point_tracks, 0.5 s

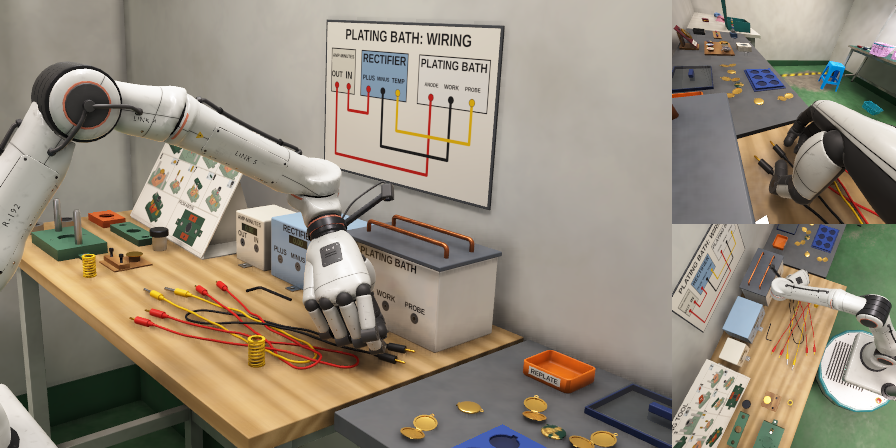R 72 192 1222, 39 90 21, -8 26 -96, 16, tips 24 40 155, 24 93 156, 9 62 106, -14 57 94, -30 56 85. Base. Camera 1323, 2 -96 -26
0: (351.3, 278.0, 1.197)
1: (380.8, 340.8, 1.239)
2: (380.3, 350.0, 1.205)
3: (0.024, 0.040, 0.155)
4: (0.024, 0.093, 0.156)
5: (0.009, 0.062, 0.106)
6: (-0.014, 0.057, 0.094)
7: (-0.030, 0.056, 0.085)
base: (0.000, 0.000, 0.000)

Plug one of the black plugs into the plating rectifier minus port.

0: (353.8, 288.7, 1.198)
1: (383.5, 350.9, 1.240)
2: (383.1, 360.6, 1.206)
3: (0.024, 0.041, 0.154)
7: (-0.030, 0.055, 0.085)
